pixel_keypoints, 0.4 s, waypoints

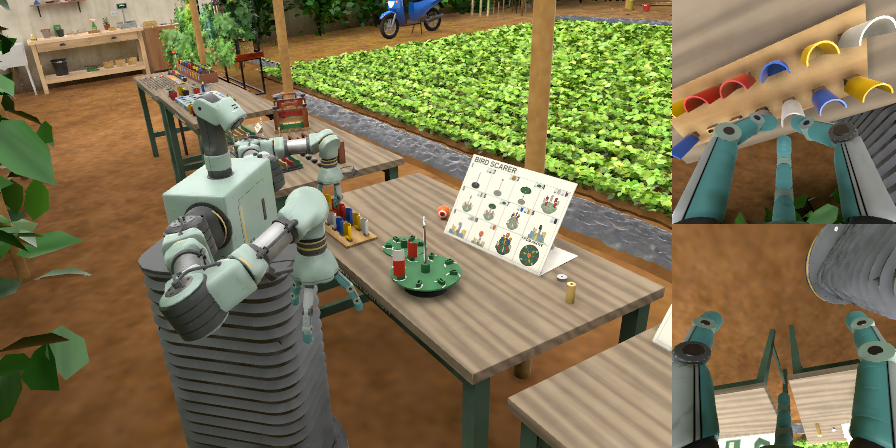R -32 185 1188, 10 90 42, 28 -43 86, 142, tips 0 -82 147, 71 41 147, -71 41 147. L -12 -76 2131, 8 90 42, 60 29 -75, 20, tips 0 18 146, 16 -9 146, -16 -9 146. Base. Camera 942, -9 -90 -42

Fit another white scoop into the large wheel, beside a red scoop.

R477556500471666500495600500 L495429495502476493494471497t500500500i500500500m500500500 B500500500
